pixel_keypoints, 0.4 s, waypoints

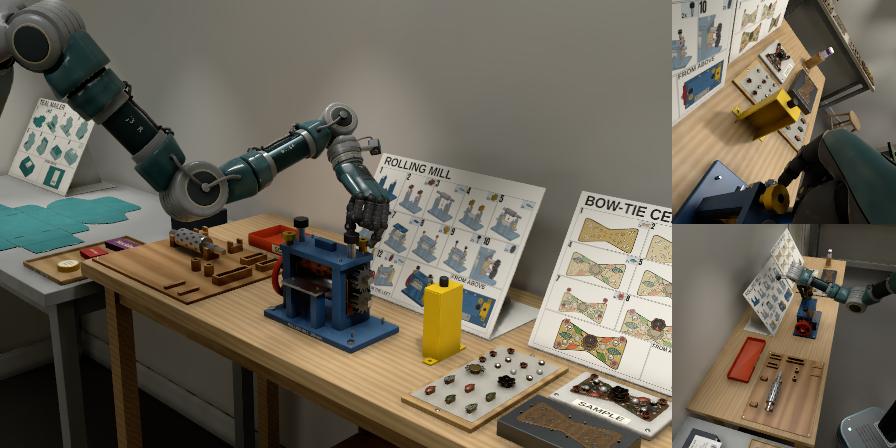R 50 26 1544, -17 98 11, 71 20 -68, 21, tips 15 20 124, 16 69 125, 6 43 74, -10 40 66, -22 39 60. Base. Camera 648, 0 -96 -29

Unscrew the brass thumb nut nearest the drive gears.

R537425500517516501535523498t500501500i499504500m500500500r500500500l500500500 B500500500
